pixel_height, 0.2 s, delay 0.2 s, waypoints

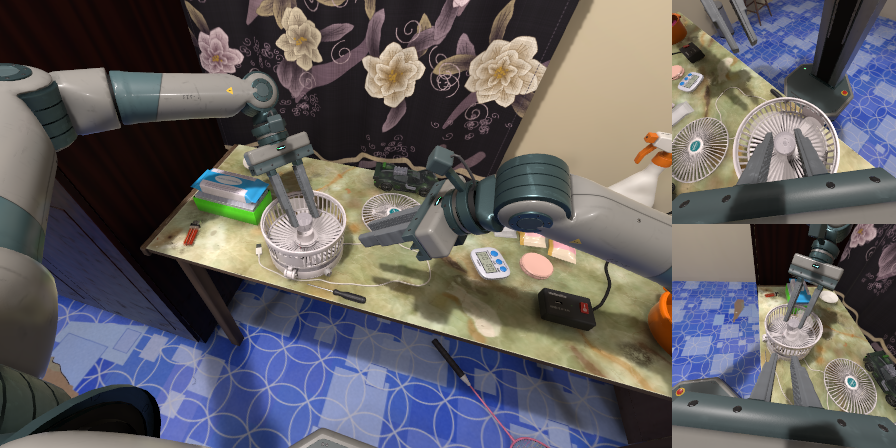R 64 422 353, -60 71 37, 53 0 85, 24. L -70 495 462, 32 82 -47, -82 0 -57, 39. Base. Head 17 48. Camera 615, 0 75 66, 100 0 0

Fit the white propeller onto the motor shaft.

R371233193 L303218114499498500493 B500500500 E499500
